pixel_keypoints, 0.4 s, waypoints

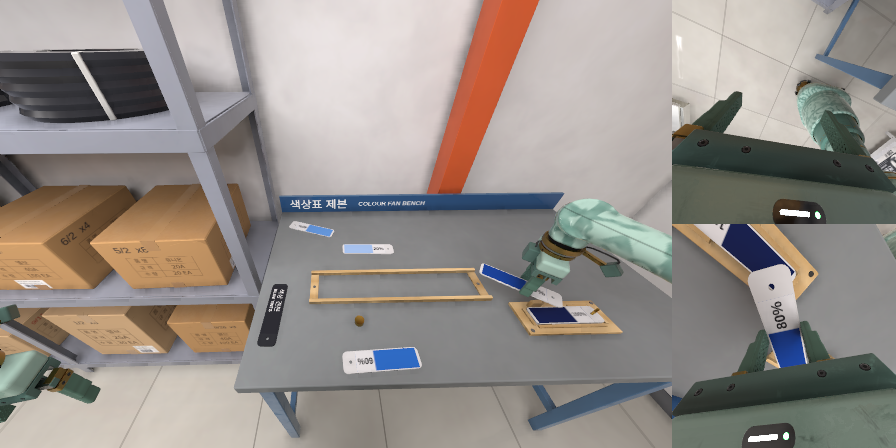R 487 153 572, 0 78 63, -59 51 -63, 45. L -463 286 358, 0 78 63, 98 -13 15, 110. Base. Head -11 39. Camera 575, 0 -78 -63

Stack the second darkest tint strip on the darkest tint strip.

R762553465720589471735617467 L140726500 B500500500
